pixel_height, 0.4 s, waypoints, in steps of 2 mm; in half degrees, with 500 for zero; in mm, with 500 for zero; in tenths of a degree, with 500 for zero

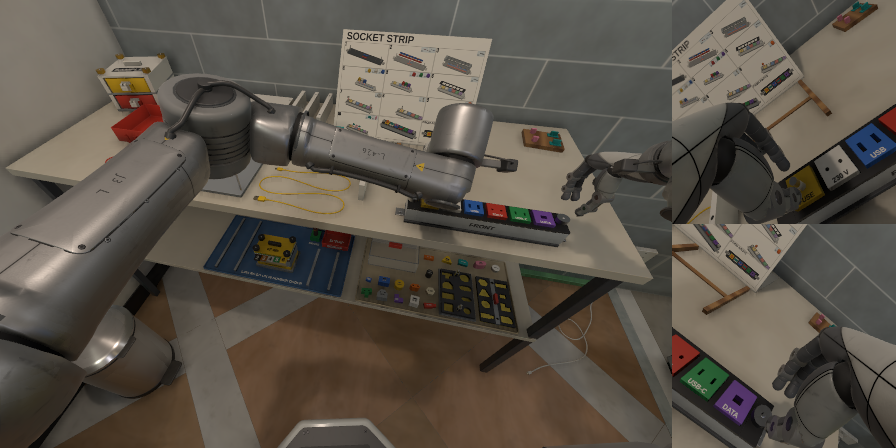R 493 409 418, 0 100 0, 15 0 99, 28, tips 15 28 134, 25 73 136, 7 73 135, -11 43 71. L 218 423 476, 0 100 5, -22 5 -97, 11, tips 16 -32 134, 17 -71 135, 7 -48 73, -11 -45 65. Base. Camera 1368, 0 75 66, 100 0 0

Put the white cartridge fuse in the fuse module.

R576201479t500500501i500500500m500500500r500500500 L434186475500500500499t500501501i500501500m499501506r500501505 B500500500
